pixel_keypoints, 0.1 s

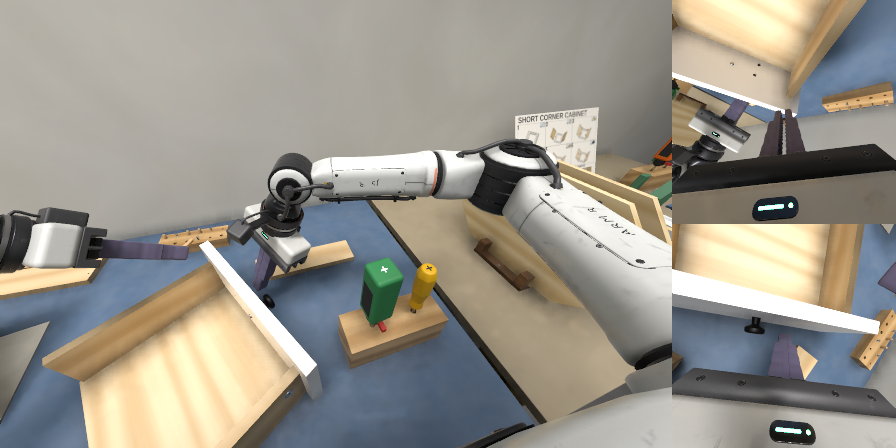R -160 124 476, -37 74 56, -71 -62 34, 0. L -284 51 400, 43 17 89, -90 3 43, 6. Base. Camera 467, 0 -77 -64

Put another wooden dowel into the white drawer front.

R436528500428593498421579502 L233575390336570419344574424 B500500500
